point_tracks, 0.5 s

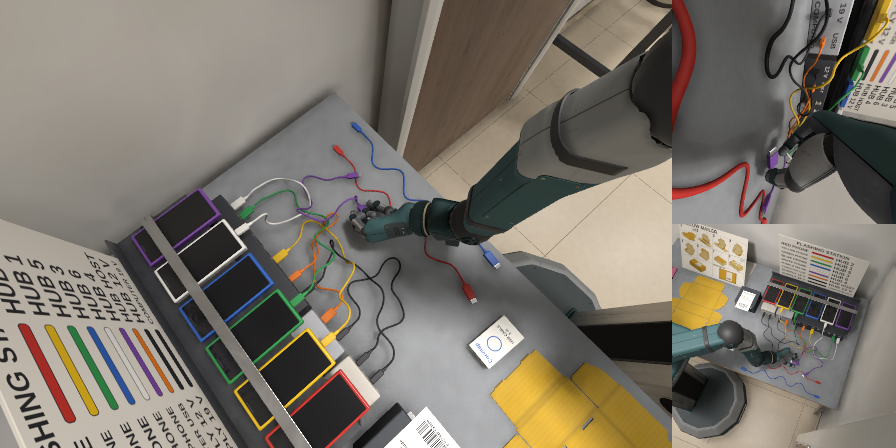R 57 -30 745, -39 -46 80, -85 51 -12, 14, tips 16 26 125, 15 66 125, 6 43 75. Base. Camera 719, -5 -31 -95
0: (391.1, 236.5, 0.649)
1: (368.5, 204.9, 0.747)
2: (355.2, 213.0, 0.743)
3: (0.016, 0.026, 0.125)
4: (0.015, 0.066, 0.125)
5: (0.006, 0.043, 0.075)
base: (0.000, 0.000, 0.000)

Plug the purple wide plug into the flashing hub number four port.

0: (387.7, 234.5, 0.659)
1: (366.3, 203.4, 0.757)
2: (352.9, 211.3, 0.753)
3: (0.015, 0.026, 0.124)
4: (0.015, 0.067, 0.125)
5: (0.006, 0.044, 0.074)
